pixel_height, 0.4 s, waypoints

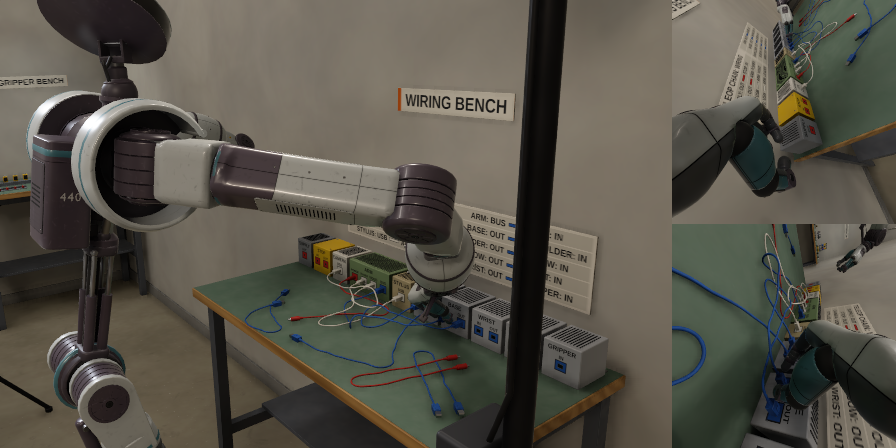R 269 687 1530, 54 74 41, -60 -1 80, 14, tips 22 34 153, 23 83 154, 9 54 88. L -215 535 2165, 24 92 31, -80 1 60, 15, tips 24 -34 133, 26 -83 135, 9 -54 93. Base. Camera 739, 0 27 96, 100 2 0

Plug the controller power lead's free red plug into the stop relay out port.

R427307082499492502499t500500500i500499500m499500505 L278206205500500500499t500500500i500499500m500500500 B500500500
